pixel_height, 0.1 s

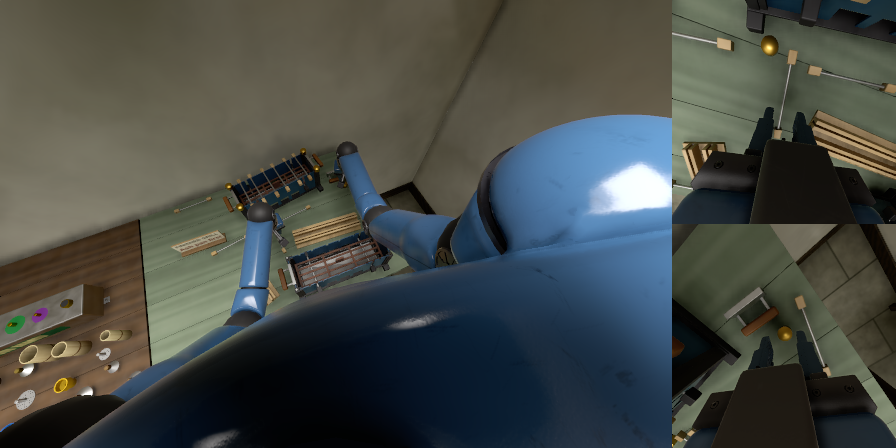R 42 818 627, 1 97 26, 100 0 -6, 36. L -244 813 350, -9 99 15, 84 0 54, 30. Base. Camera 890, 0 90 43, 100 0 0

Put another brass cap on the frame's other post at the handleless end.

R344179049500500500500 L273232076 B500500500
